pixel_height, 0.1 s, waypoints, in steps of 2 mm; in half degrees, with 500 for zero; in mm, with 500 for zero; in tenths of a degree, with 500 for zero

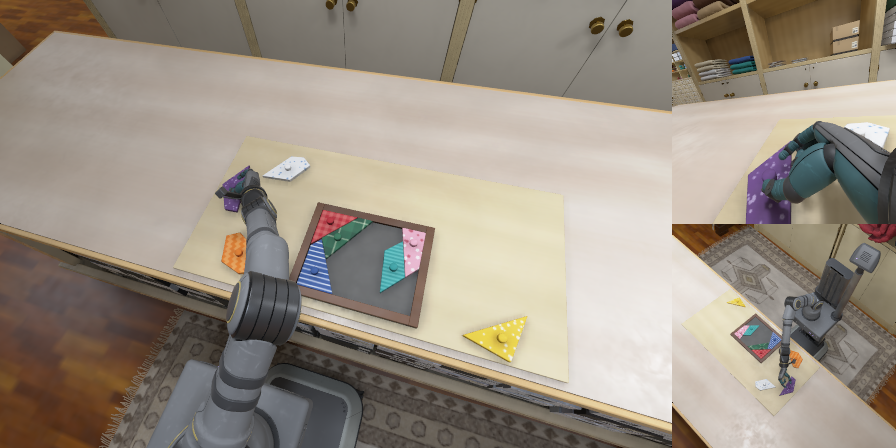R -325 698 516, -76 57 31, 37 0 93, 19, tips 13 17 104, 13 61 106, 5 36 62. Base. Camera 1642, -6 88 48, 100 7 0

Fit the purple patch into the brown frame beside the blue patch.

R232183466501501499494t500504500i500494500m500500500 B500500500
